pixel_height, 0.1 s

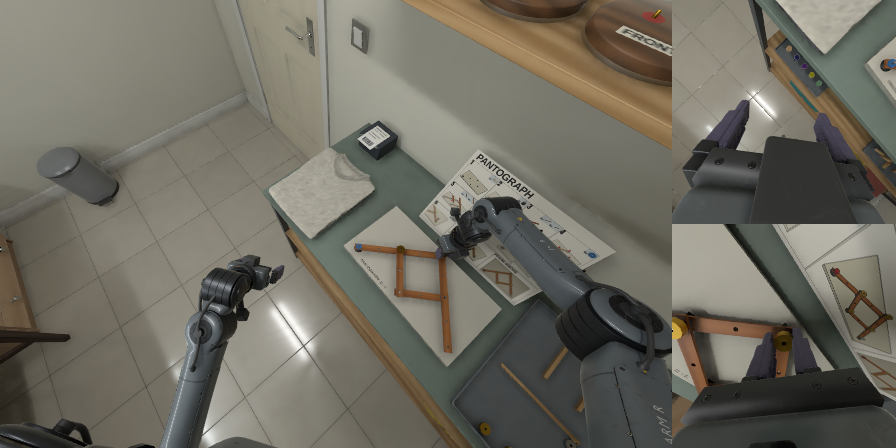R 360 805 275, 0 100 0, 98 0 19, 26. L -207 703 201, 9 88 46, 98 2 -22, 94. Base. Camera 860, 0 90 43, 100 0 0

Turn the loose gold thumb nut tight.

R443253055500554500474 L262266158 B500500500
